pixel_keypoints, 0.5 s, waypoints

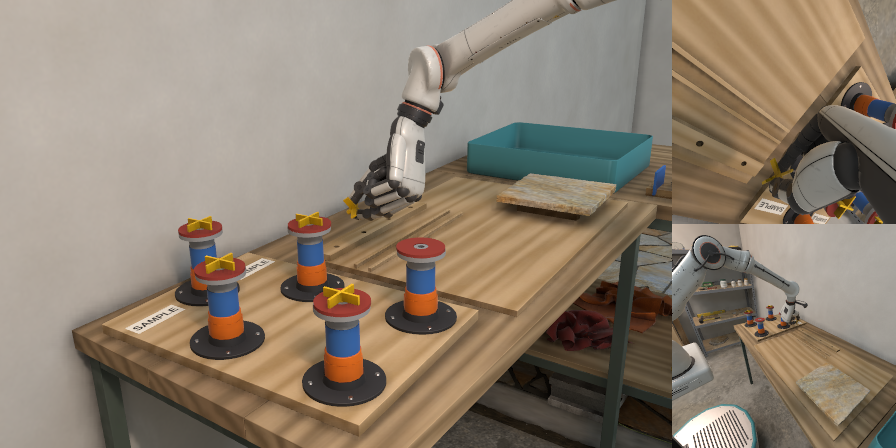R 43 -37 1304, -76 49 43, 38 87 -31, 0, tips 22 53 176, 23 83 178, 9 64 91, -14 60 80, -31 59 73. Base. Camera 1355, -4 -94 -34

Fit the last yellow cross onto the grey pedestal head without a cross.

R591387489537440470543453475t502510497i502489497m500500499r500501499l501500500 B500500500
